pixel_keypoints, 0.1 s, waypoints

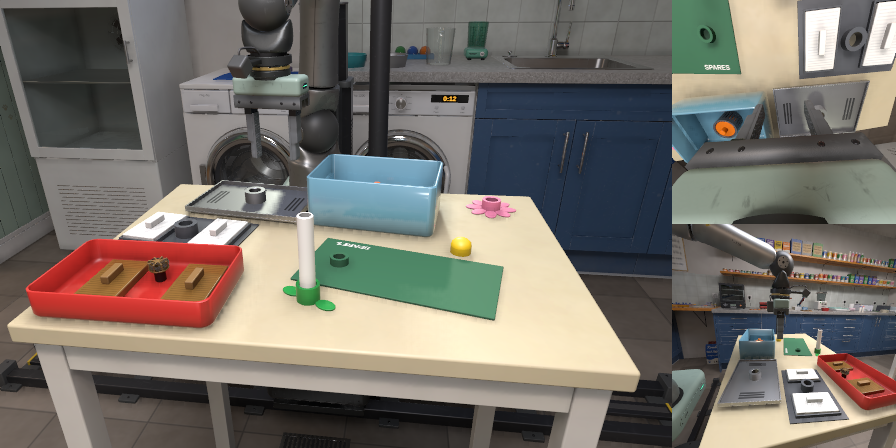R -100 -121 811, 2 91 41, -96 -10 26, 57. Camera 360, -1 -91 -41

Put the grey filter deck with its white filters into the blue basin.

R388304492418418493375412493
